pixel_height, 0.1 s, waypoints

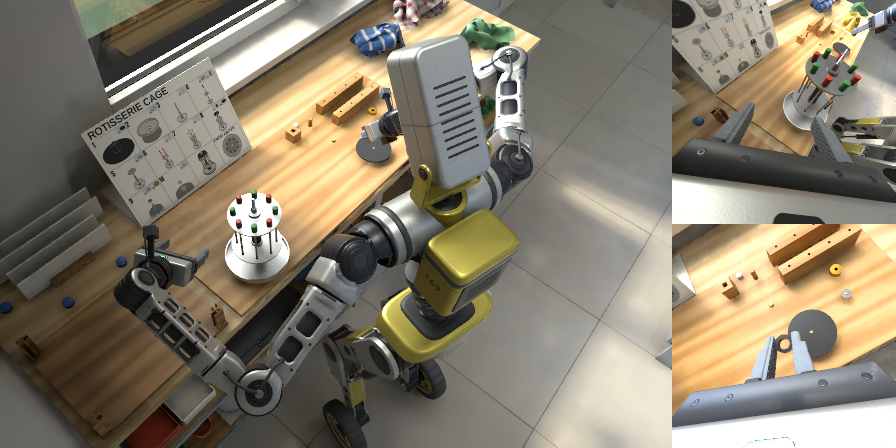R 172 1128 1133, -32 79 52, 85 0 53, 21. L -261 1024 649, 20 57 79, 97 0 -25, 80. Base. Camera 1276, 5 81 58, 100 -7 0

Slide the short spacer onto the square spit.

R352139176500474500479 L184248253500501500500 B500500500
